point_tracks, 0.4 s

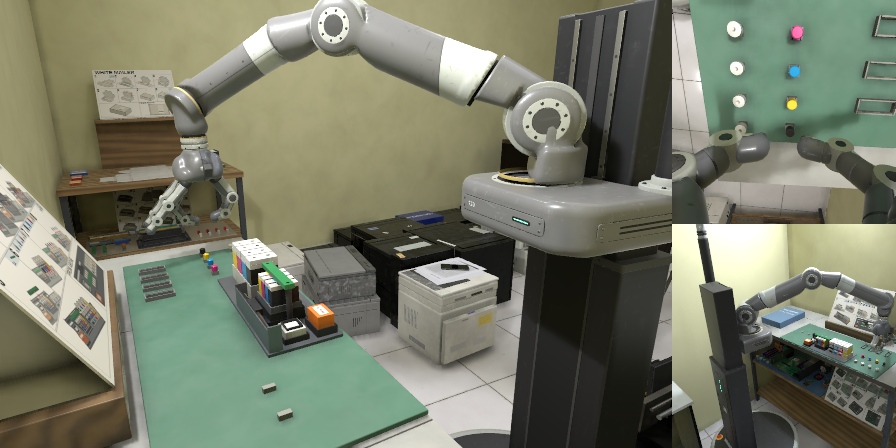R -315 -5 1082, 5 96 29, -89 17 -42, 24, tips 0 -25 158, 30 125 157, 0 22 160, -30 124 157. Camera 394, -3 -96 -28
0: (197.6, 171.8, 1.048)
1: (213.6, 219.5, 1.092)
2: (195.1, 222.6, 1.073)
3: (0.000, -0.025, 0.158)
4: (0.030, 0.125, 0.157)
5: (0.000, 0.022, 0.160)
6: (-0.030, 0.124, 0.157)

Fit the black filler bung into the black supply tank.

0: (193.3, 178.4, 1.068)
1: (209.3, 225.0, 1.112)
2: (191.0, 228.2, 1.094)
6: (-0.030, 0.125, 0.157)
